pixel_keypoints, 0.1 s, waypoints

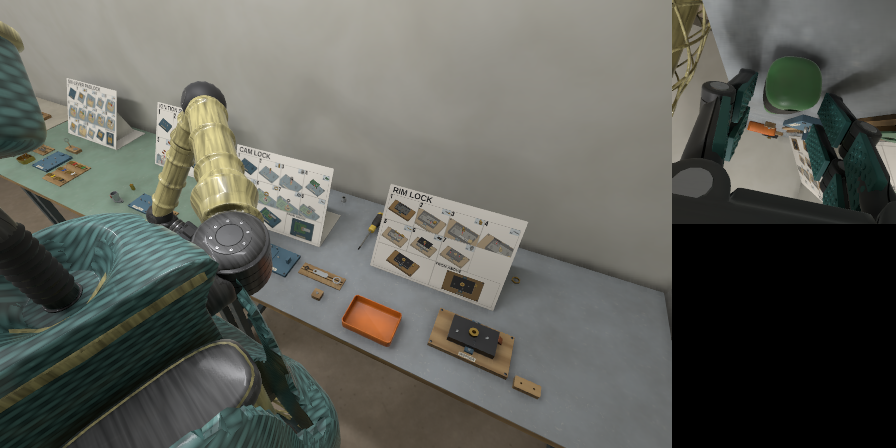R -447 115 1240, 76 64 15, 42 -65 63, 55. Base. Camera 976, -3 -71 -71

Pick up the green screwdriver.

R350515500370557500383535500 B500500500
